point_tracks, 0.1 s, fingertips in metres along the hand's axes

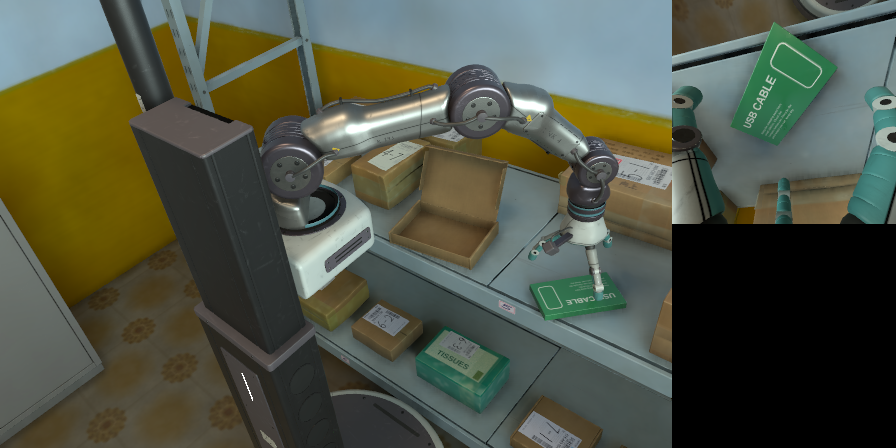R 448 79 1071, 16 78 60, -7 -60 80, 119, tips 0 -82 115, 71 41 114, -71 41 114. Camera 845, -15 -78 -60
0: (584.0, 214.3, 0.998)
1: (593.5, 291.7, 1.015)
2: (562.8, 242.0, 1.126)
3 thumb: (0.000, -0.082, 0.115)
4 index: (0.071, 0.041, 0.114)
5 middle: (-0.071, 0.041, 0.114)

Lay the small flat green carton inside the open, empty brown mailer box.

0: (583.2, 215.9, 1.001)
1: (592.7, 293.1, 1.018)
2: (562.2, 243.5, 1.129)
3 thumb: (0.000, -0.080, 0.117)
4 index: (0.069, 0.040, 0.116)
5 middle: (-0.069, 0.040, 0.116)
